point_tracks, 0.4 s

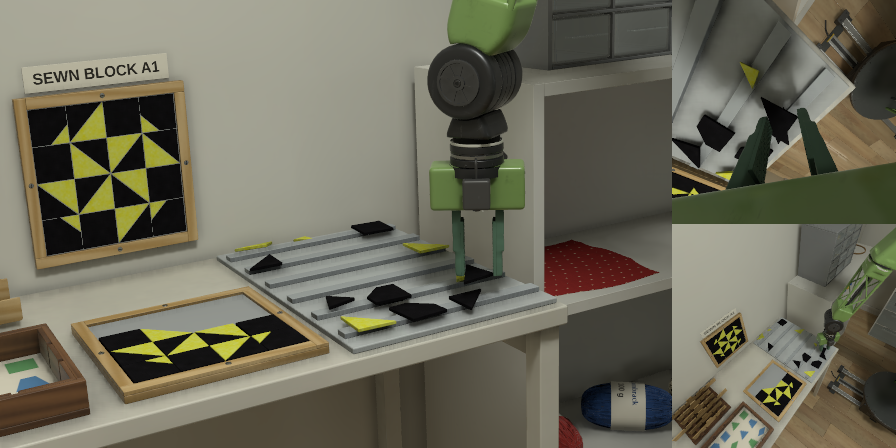R 176 62 1246, 6 96 26, 98 -1 -17, 34. Base. Camera 442, -5 -96 -27
0: (476.3, 178.1, 1.215)
1: (456.2, 273.1, 1.251)
2: (500.3, 273.0, 1.242)
base: (0.000, 0.000, 0.000)

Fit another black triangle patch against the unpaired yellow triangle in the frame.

0: (411.5, 183.9, 1.205)
1: (395.1, 281.2, 1.234)
2: (434.4, 277.5, 1.240)
